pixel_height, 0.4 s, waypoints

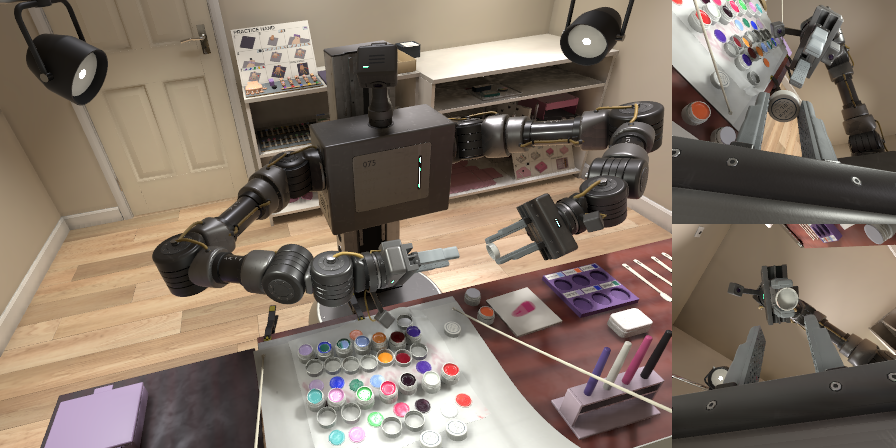R 158 475 562, 98 3 21, -15 82 56, 41. L 257 481 584, -94 28 -22, -35 -68 64, 30. Base. Camera 623, -5 57 82, 100 8 0

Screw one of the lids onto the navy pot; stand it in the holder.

R429260134426507499500 L489258111517500429471 B500500500
